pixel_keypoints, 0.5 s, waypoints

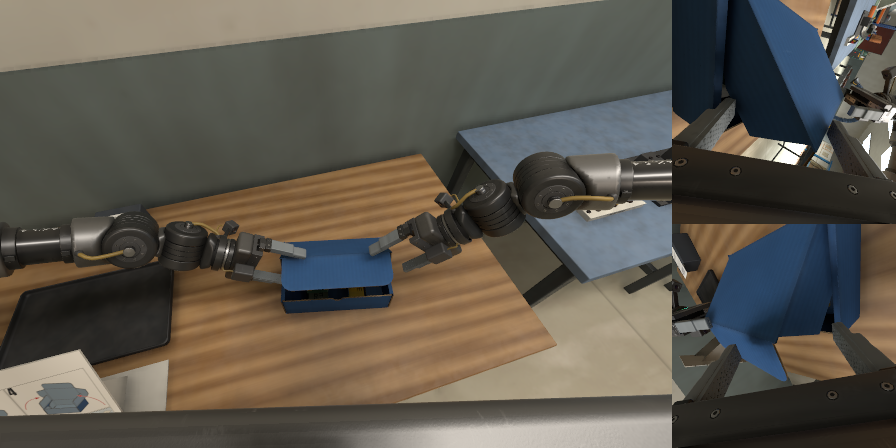R 117 70 591, -70 46 55, 71 38 59, 103. L -99 92 615, 88 25 40, 47 -58 -67, 104. Base. Head -2 53. Camera 695, 0 -60 -80

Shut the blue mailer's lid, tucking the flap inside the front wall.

R570527352514576464575578384 L397554503464553518442588508 B500500500
